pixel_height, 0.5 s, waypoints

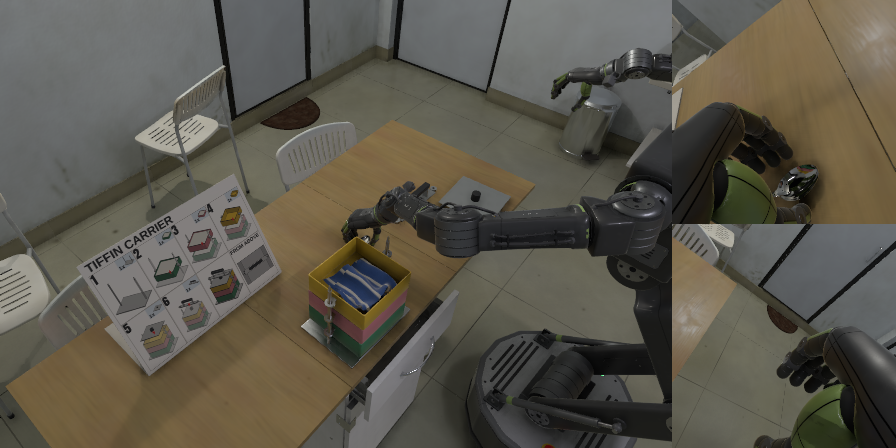R 713 792 1374, -14 98 16, -69 -21 69, 55, tips 15 12 124, 21 81 126, 4 82 125, -13 82 121, -28 84 110. L 94 1037 1017, 1 100 0, 86 -1 -51, 42, tips 15 -18 125, 21 -75 126, 4 -76 126, -13 -76 122, -28 -78 109. Base. Camera 1058, 1 69 72, 100 -1 0

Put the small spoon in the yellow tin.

R564100267500500500501t500500500i500500500m500499500r500500500l500500500 L362240009500500500499t500500500i500500500m499500500r500500500l500500500 B500500500
